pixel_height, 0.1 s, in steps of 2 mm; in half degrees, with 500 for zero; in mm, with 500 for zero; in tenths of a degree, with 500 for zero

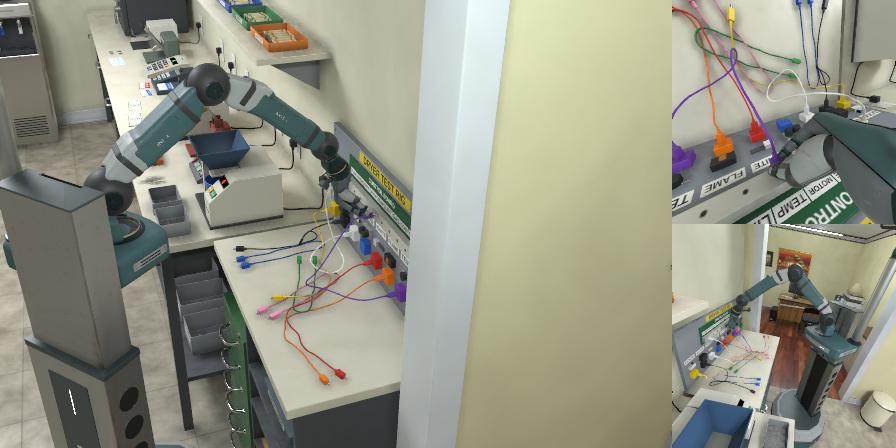R 85 947 1716, 77 59 -24, -34 69 64, 0, tips 18 37 124, 16 59 126, 7 45 62. Base. Camera 2007, 0 50 87, 100 0 0

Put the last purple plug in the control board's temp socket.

R367212531499499500499t498529487i506468483m500500500 B500500500
